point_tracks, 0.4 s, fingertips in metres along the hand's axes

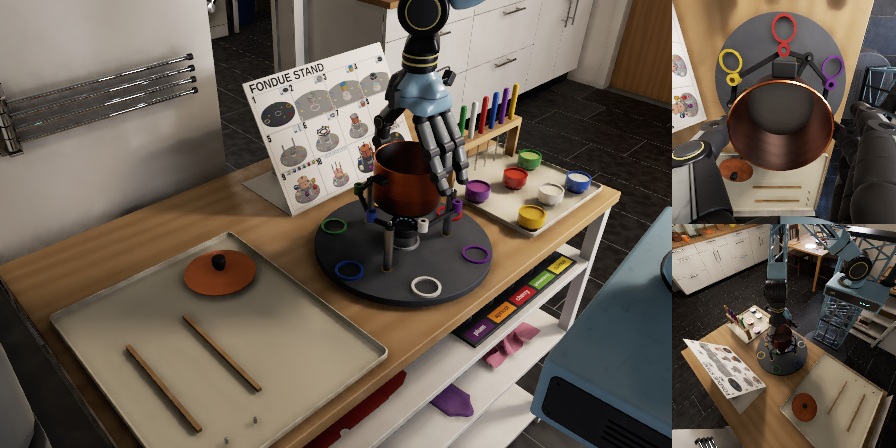R 140 -117 1081, 0 83 55, 66 41 -62, 121, tips 0 -77 176, 30 95 176, 0 68 178, -30 103 173. Camera 727, 0 -82 -57
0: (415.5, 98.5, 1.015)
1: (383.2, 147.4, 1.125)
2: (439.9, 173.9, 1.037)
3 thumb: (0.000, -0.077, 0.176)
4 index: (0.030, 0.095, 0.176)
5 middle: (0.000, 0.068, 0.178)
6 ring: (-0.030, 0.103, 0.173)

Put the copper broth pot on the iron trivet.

0: (415.8, 100.0, 1.016)
1: (385.9, 149.9, 1.122)
2: (436.9, 173.7, 1.043)
3 thumb: (0.000, -0.069, 0.177)
5 middle: (0.000, 0.054, 0.179)
6 ring: (-0.030, 0.105, 0.173)
